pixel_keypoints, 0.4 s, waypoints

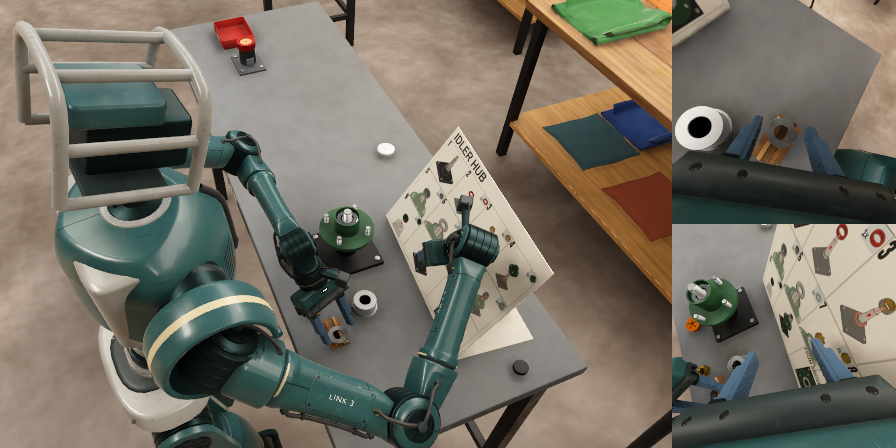R 213 61 1156, -9 11 99, 99 -11 11, 72. L 3 223 1209, 39 85 36, -72 52 -46, 58. Base. Camera 1108, 1 -64 -77

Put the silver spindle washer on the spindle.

L478593509489675510512645507 B500500500
